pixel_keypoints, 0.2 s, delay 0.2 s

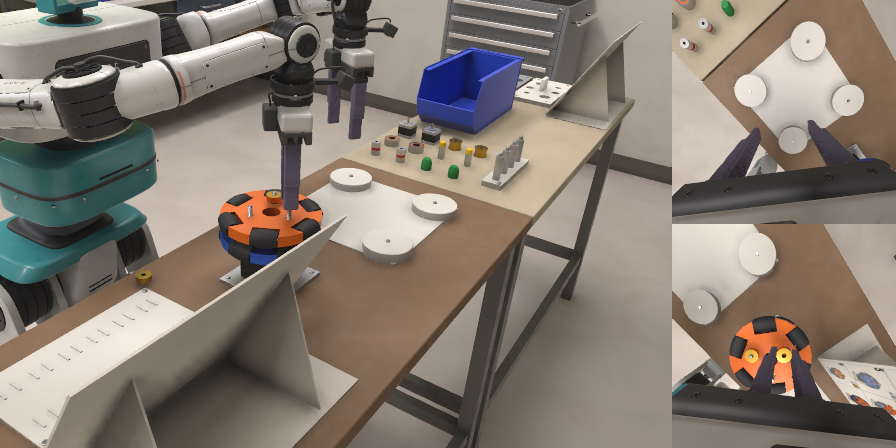R -77 -44 1076, -6 88 48, 18 48 -86, 26. L 16 -207 1352, -6 88 48, 45 45 -77, 87. Base. Camera 1520, 6 -87 -48

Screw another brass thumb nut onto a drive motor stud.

R455369506451462502454477510 B500500500
